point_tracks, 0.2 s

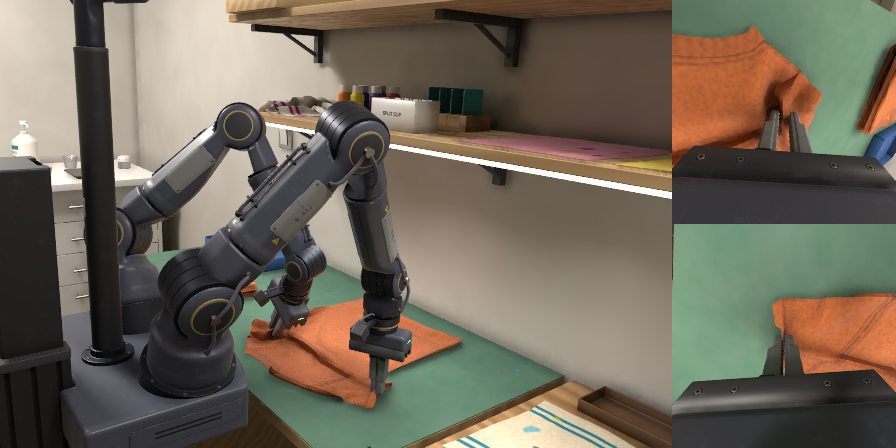R 81 315 1179, -3 97 24, -90 -14 42, 2. L -140 241 1409, -34 70 62, -48 -70 53, 12. Base. Camera 615, 4 -97 -24
0: (380.0, 327.6, 1.150)
1: (382.2, 386.3, 1.174)
2: (371.5, 383.4, 1.183)
10: (290.1, 294.1, 1.334)
11: (271.8, 321.2, 1.417)
12: (277.8, 332.3, 1.400)
base: (0.000, 0.000, 0.000)

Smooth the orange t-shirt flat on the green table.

0: (379.9, 327.5, 1.150)
1: (381.5, 386.1, 1.174)
2: (372.0, 383.5, 1.183)
10: (289.3, 291.9, 1.336)
11: (270.6, 318.5, 1.421)
12: (278.8, 332.9, 1.397)
